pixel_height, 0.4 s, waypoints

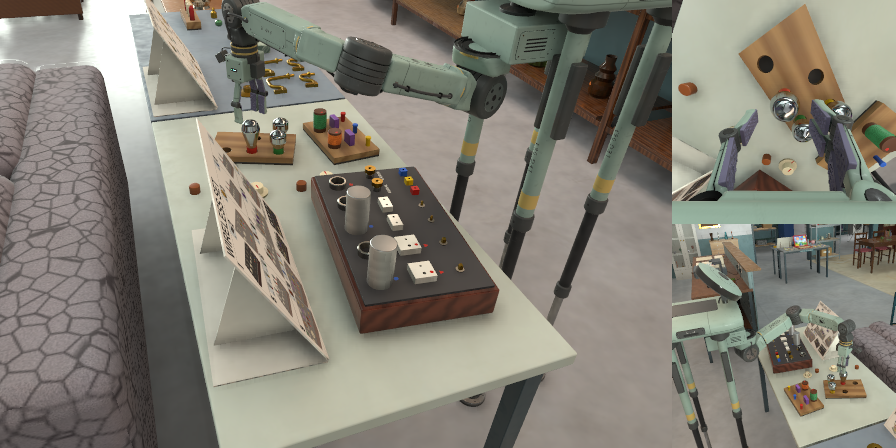R -200 591 1256, 0 100 1, 52 -1 85, 66. Base. Camera 727, 2 60 80, 100 -3 0

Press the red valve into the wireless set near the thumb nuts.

R248117118500501500500 B500500500
